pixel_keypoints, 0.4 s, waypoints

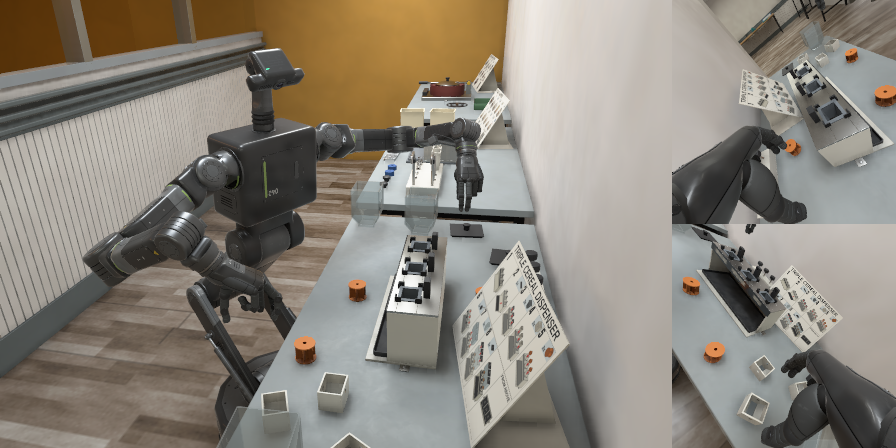R -175 184 1046, 5 92 40, 99 -10 9, 80, tips 15 -1 124, 23 95 125, 7 95 125, -10 41 67, -21 39 60. L 384 -68 1568, 3 92 39, 7 -39 92, 79, tips 15 0 124, 23 -94 126, 6 -94 126, -9 -40 67, -22 -39 60. Base. Camera 831, -4 -92 -40

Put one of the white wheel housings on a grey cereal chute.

R406555500389636501438628500t500501500i500500500m500500500r500500500l500500499 L626409500621456503626475497t499501500i500500500m500500500r500500500l500500499 B502498588
